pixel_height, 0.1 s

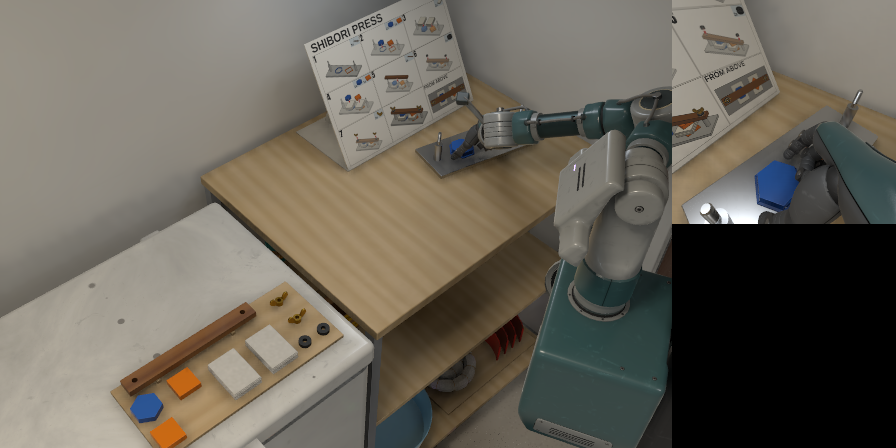R 298 1152 1422, -44 86 27, 54 0 84, 44, tips 15 6 125, 15 87 125, 6 43 73, -10 41 63, -22 39 58. Base. Camera 1179, 0 70 71, 100 0 0

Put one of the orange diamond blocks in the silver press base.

R463141038500500500499t500500500i500500500m500500500r500500501l500500500 B500500500
